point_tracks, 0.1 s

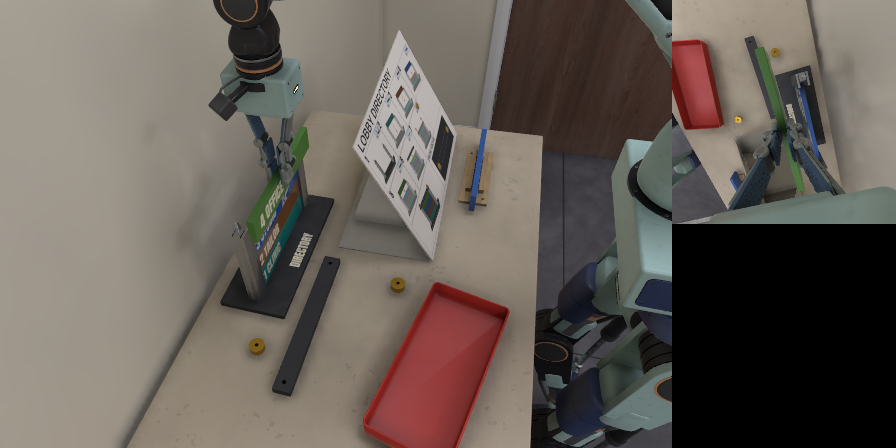R -90 -86 830, 6 69 72, -95 -17 25, 11. Base. Camera 812, -7 -69 -72
0: (266.0, 104.3, 0.743)
1: (286.9, 170.3, 0.826)
2: (269.0, 167.5, 0.834)
base: (0.000, 0.000, 0.000)

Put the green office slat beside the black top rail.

0: (281.6, 131.2, 0.725)
1: (298.1, 195.4, 0.810)
2: (286.0, 193.4, 0.815)
